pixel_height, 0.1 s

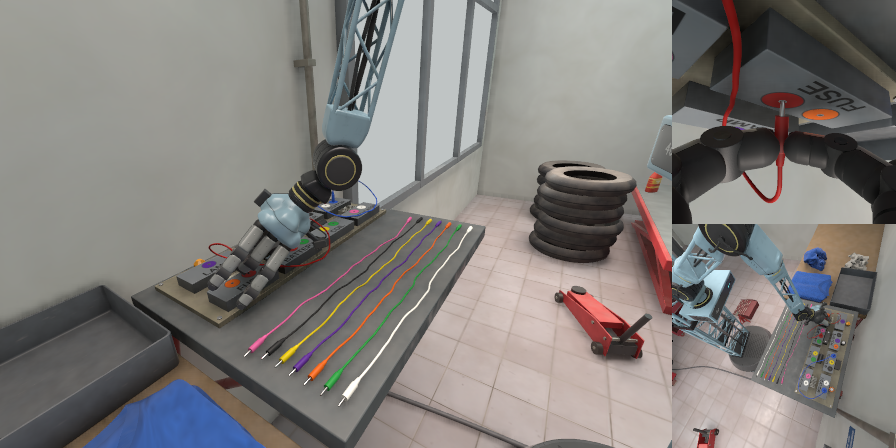R -207 315 563, -73 68 -6, 8 0 -100, 2, tips 0 -15 158, 30 96 176, 0 10 161, -30 95 176. Base. Camera 378, -2 39 92, 100 5 0

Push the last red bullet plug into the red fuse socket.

R245262063500500498498t500511493i500500500m500482488r500500500 B500500500
